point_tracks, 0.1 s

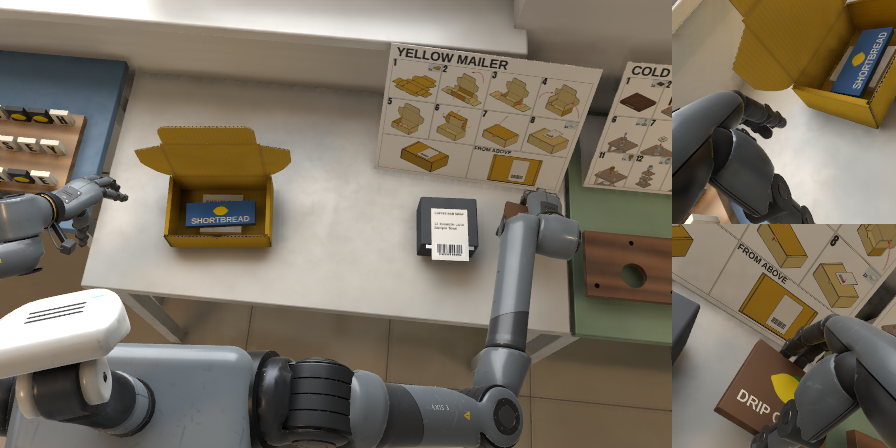R 401 -3 1329, -1 37 93, 27 -89 35, 79, tips 17 -2 124, 28 93 125, 6 94 125, -17 94 121. L -472 -14 1263, -1 39 92, -49 80 -34, 96, tips 17 13 122, 29 -106 123, 6 -107 125, -18 -107 121. Base. Camera 1298, 1 -37 -93
0: (542.3, 198.8, 1.218)
1: (520.6, 243.0, 1.312)
2: (528.4, 201.0, 1.347)
3: (0.017, -0.002, 0.124)
4: (0.028, 0.093, 0.125)
5: (0.006, 0.094, 0.125)
6: (-0.017, 0.094, 0.121)
10: (77.9, 190.1, 1.153)
11: (81.8, 239.7, 1.243)
12: (117.3, 193.4, 1.283)
13: (0.017, 0.013, 0.122)
14: (0.029, -0.106, 0.123)
15: (0.006, -0.107, 0.125)
16: (-0.018, -0.107, 0.121)
base: (0.000, 0.000, 0.000)

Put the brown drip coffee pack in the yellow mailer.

0: (544.3, 198.4, 1.174)
1: (523.6, 241.1, 1.271)
2: (527.9, 203.5, 1.301)
3: (0.017, 0.016, 0.126)
4: (0.027, 0.084, 0.126)
5: (0.006, 0.088, 0.124)
6: (-0.017, 0.091, 0.121)
10: (77.9, 190.2, 1.152)
11: (81.8, 239.7, 1.243)
12: (117.3, 193.5, 1.283)
13: (0.017, 0.012, 0.122)
14: (0.029, -0.106, 0.124)
16: (-0.018, -0.106, 0.121)
